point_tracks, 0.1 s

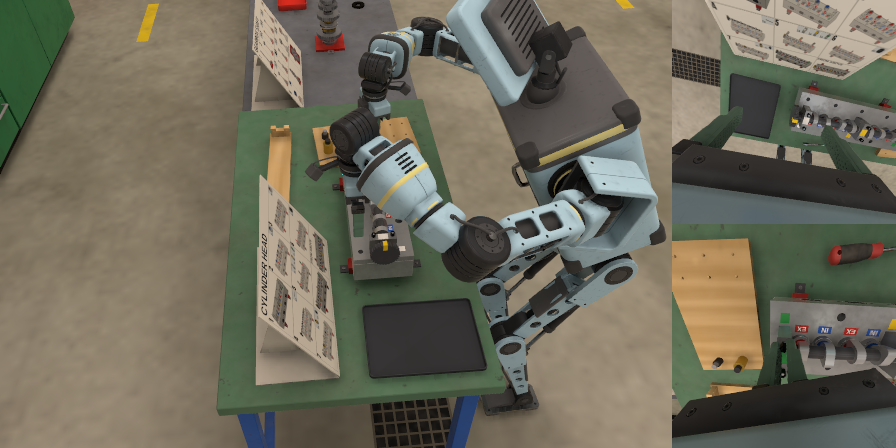R 110 -264 1704, 4 69 72, 35 67 -66, 9. L 42 -28 1257, 4 69 72, -7 -72 69, 110. Base. Camera 1229, -4 -69 -72
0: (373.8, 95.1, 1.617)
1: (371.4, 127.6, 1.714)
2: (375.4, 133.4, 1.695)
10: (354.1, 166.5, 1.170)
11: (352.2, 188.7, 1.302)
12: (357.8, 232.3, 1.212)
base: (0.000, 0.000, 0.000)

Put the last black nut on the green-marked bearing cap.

0: (373.8, 96.2, 1.620)
1: (372.0, 129.6, 1.714)
2: (374.7, 133.6, 1.700)
10: (354.1, 166.4, 1.170)
11: (352.2, 188.6, 1.302)
12: (357.8, 232.2, 1.212)
